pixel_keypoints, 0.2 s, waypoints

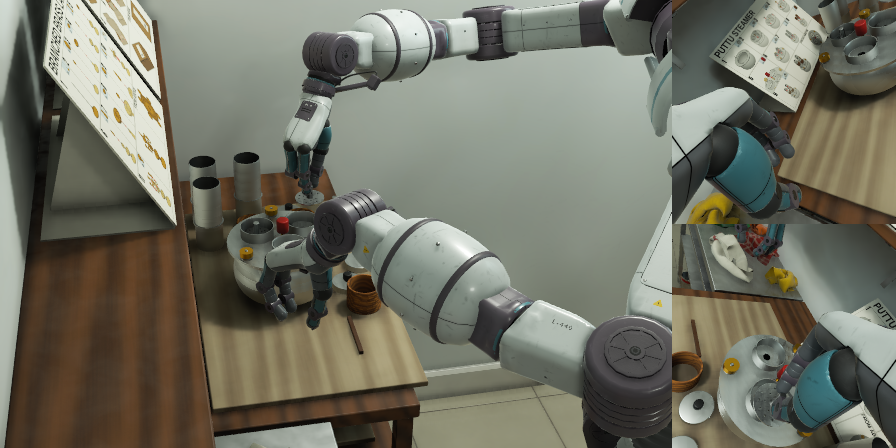R -52 -80 1965, 1 85 52, -53 44 -72, 0, tips 21 43 153, 24 71 155, 9 55 82. L -60 141 1631, 0 86 52, 81 31 -50, 33, tips 22 -31 153, 34 -84 155, 9 -84 154. Base. Camera 1174, 1 -85 -52

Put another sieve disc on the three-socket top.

R461367474465449475459455475t501506498i501494498m500500501 L461536500474637501450622499t500500500i500499500m500500500 B500500500
